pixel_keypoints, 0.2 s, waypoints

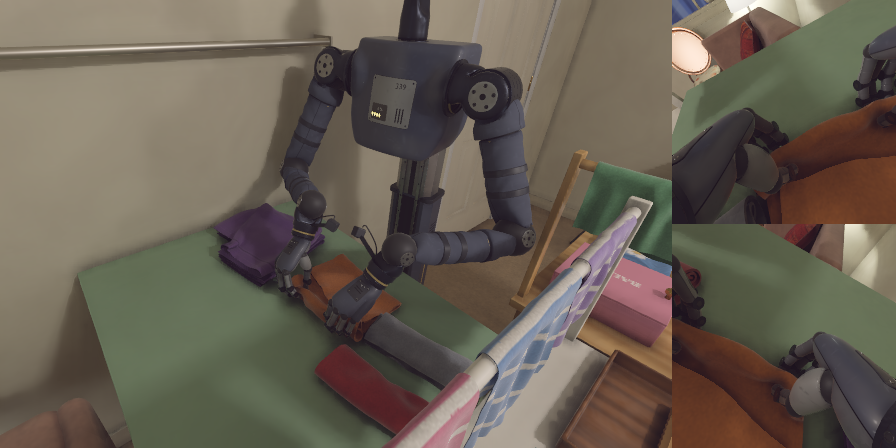R -88 169 896, 22 88 42, -76 42 -49, 11, tips 16 36 123, 21 62 125, 4 63 125, -13 59 122, -28 61 109. L 6 220 804, -19 72 67, 76 -32 56, 16, tips 15 -32 124, 21 -62 126, 4 -63 125, -13 -57 122, -28 -59 110. Base. Camera 1441, 3 -85 -53

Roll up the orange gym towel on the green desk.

R452538500471591502459603498t499498501i500499500m500499500r500498499l500498500 L513594500506636498497645502t500500500i500500500m500500500r500500500l500500500 B500500500
